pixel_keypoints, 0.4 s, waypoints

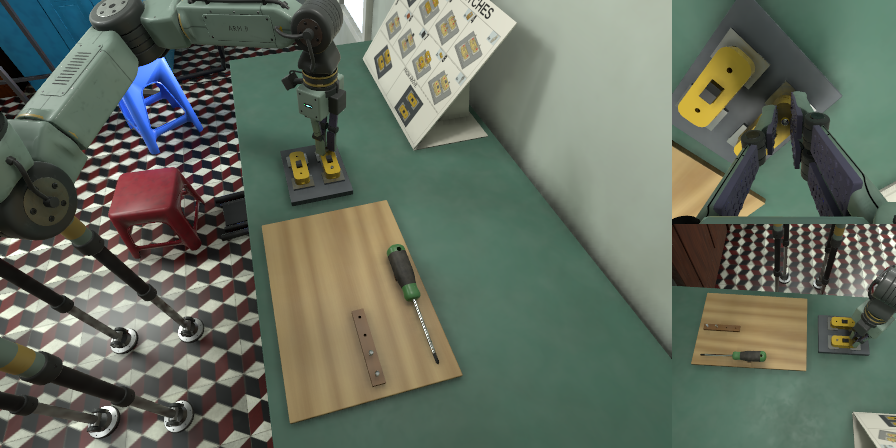R -27 -172 738, 1 60 80, 54 -68 50, 12. Camera 552, -2 -59 -81

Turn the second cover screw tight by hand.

R484305501484382507491376495
